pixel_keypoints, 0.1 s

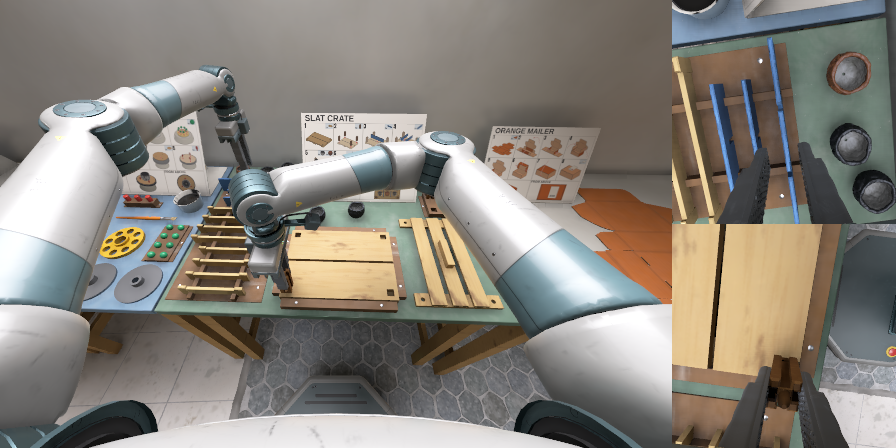R -126 131 543, 0 66 75, -3 75 -66, 27. L -316 -208 790, 0 66 75, 3 -75 66, 30. Base. Head 0 49. Camera 583, 0 -66 -75

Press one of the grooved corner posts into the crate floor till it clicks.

R438539513449576495448586528 L399362500412405500408417500 B500500500
